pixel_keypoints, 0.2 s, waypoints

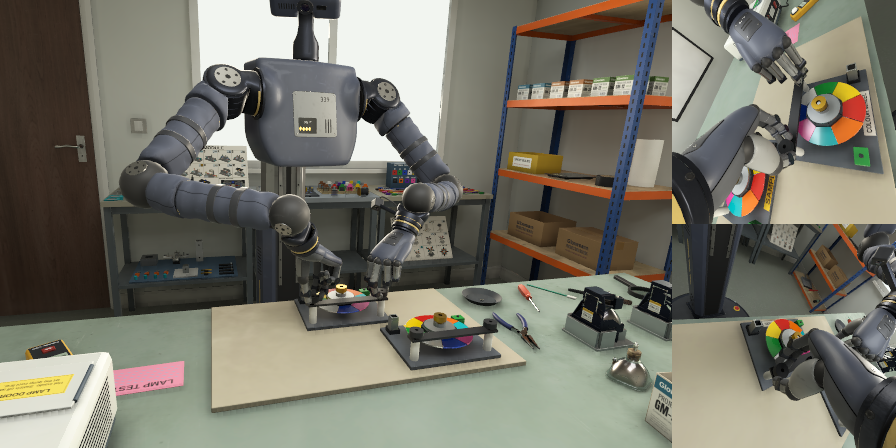R -49 152 887, -4 97 24, 53 -18 83, 18, tips 14 30 124, 24 62 125, 6 63 125, -10 40 63, -21 39 58. L 101 146 932, -3 97 25, 67 -17 73, 17, tips 16 -31 124, 23 -62 125, 6 -64 125, -10 -40 65, -21 -39 59. Base. Camera 444, 3 -97 -24

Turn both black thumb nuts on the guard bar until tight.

R478523500471606511481603488t504518495i499492498m500491497r500500497l501501498 L548519499549596488540597509t500483494i499506498m499509497r500500497l501500497 B500500500
